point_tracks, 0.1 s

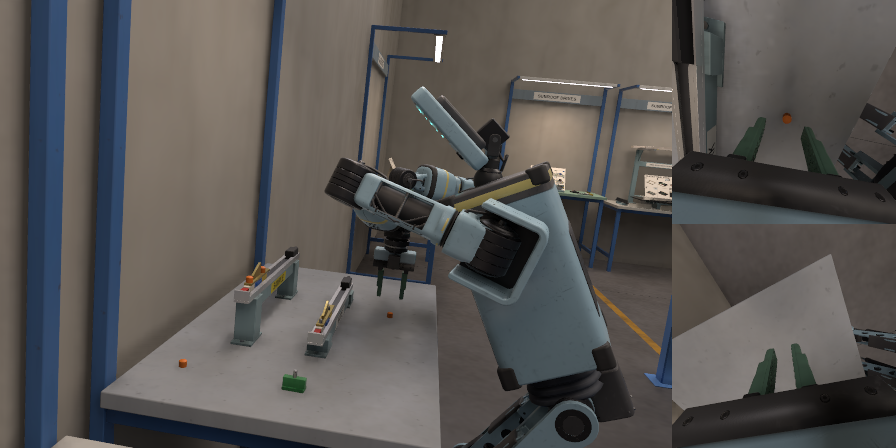R 194 59 1953, -10 98 17, 92 15 -35, 21. L 149 189 1639, -11 98 16, 98 13 -14, 50. Base. Camera 501, 10 -98 -16
0: (398.6, 204.8, 1.933)
1: (388.2, 239.9, 1.960)
2: (400.4, 242.0, 1.946)
10: (394.8, 249.4, 1.620)
11: (402.1, 293.9, 1.635)
12: (376.7, 290.2, 1.644)
base: (0.000, 0.000, 0.000)

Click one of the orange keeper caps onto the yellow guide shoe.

0: (398.5, 204.8, 1.933)
1: (388.1, 240.0, 1.960)
2: (400.3, 242.0, 1.946)
10: (396.3, 250.8, 1.617)
11: (403.9, 295.3, 1.631)
12: (378.4, 291.7, 1.640)
